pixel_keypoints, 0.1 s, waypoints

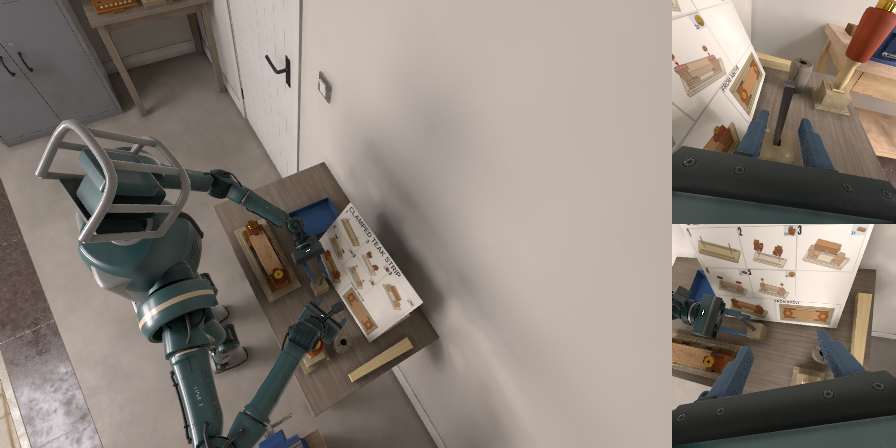R -15 260 1096, 29 -6 95, 78 59 -21, 80. L -59 194 1345, 44 90 -2, -86 41 -30, 38. Base. Camera 2189, 10 -46 -88

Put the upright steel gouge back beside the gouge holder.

R480649499481614499507646499 L464528498472578497486567498 B500500500
